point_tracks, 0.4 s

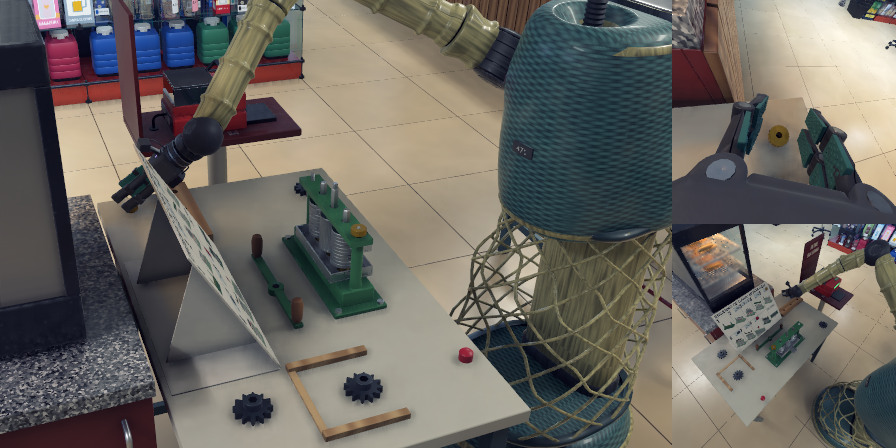R -465 -68 1875, -78 52 34, 3 -52 86, 52. Base. Camera 969, 4 -86 -51
0: (165.4, 163.1, 1.834)
1: (123.5, 200.4, 1.844)
2: (131.2, 184.9, 1.906)
base: (0.000, 0.000, 0.000)

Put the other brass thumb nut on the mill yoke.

0: (165.7, 168.3, 1.840)
1: (123.7, 205.4, 1.851)
2: (131.4, 189.7, 1.912)
